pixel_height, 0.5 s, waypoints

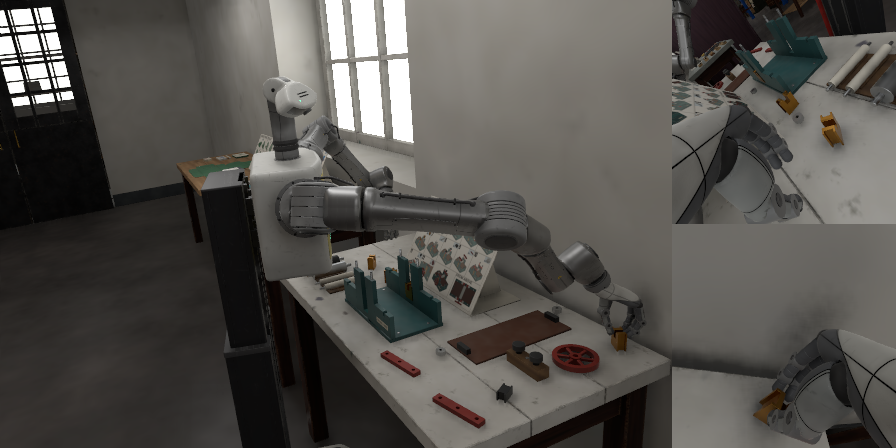R 647 747 1203, 0 100 0, 99 0 -10, 18, tips 15 32 134, 25 67 135, 6 65 135, -11 67 132. L 127 692 1954, 0 100 -1, -10 1 99, 39, tips 14 -23 134, 25 -78 135, 7 -78 135, -12 -79 131. Base. Camera 794, -3 31 95, 99 11 0

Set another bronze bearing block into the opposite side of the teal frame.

R617326053500499500482t501518495i499489497m500494499r500497499 L386233102500500500499t500500500i500499500r500499500 B500500500
